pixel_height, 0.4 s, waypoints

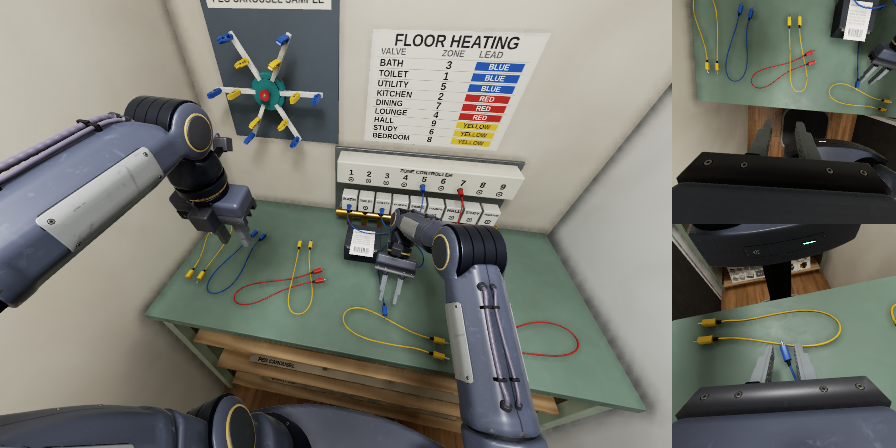R 149 653 386, -22 71 -67, -95 0 31, 28. L -188 347 330, 3 99 15, 98 0 -18, 32. Base. Camera 709, 0 69 73, 100 0 0

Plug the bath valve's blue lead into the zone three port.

R386305028500500500500 L235237362 B500500500
